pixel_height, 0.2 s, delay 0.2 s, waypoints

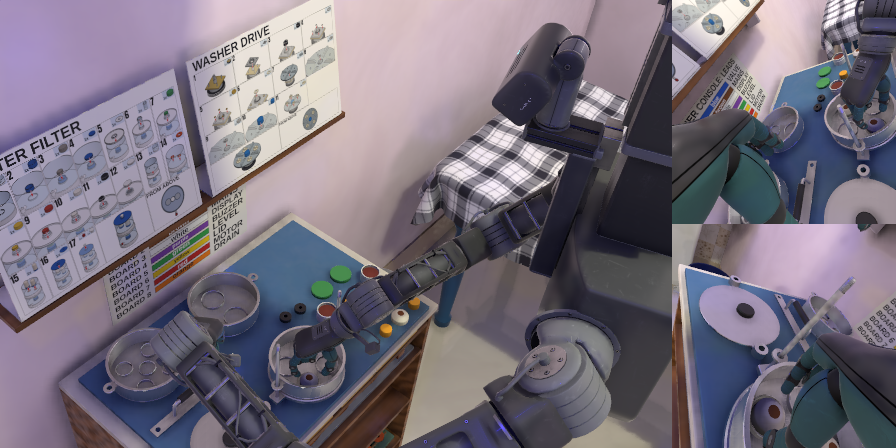R 36 1319 951, -2 100 0, -99 -2 -11, 27, tips 14 18 124, 15 76 125, 7 44 67, -10 41 60. L -150 1145 833, 0 100 0, -8 0 -100, 96, tips 15 12 123, 21 -106 124, 4 -106 125, -13 -107 122. Base. Camera 1390, 5 68 73, 100 -7 0

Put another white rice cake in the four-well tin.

R328355101499486498505t500496500i500503500m500499504r500499504 L210363245 B500500500
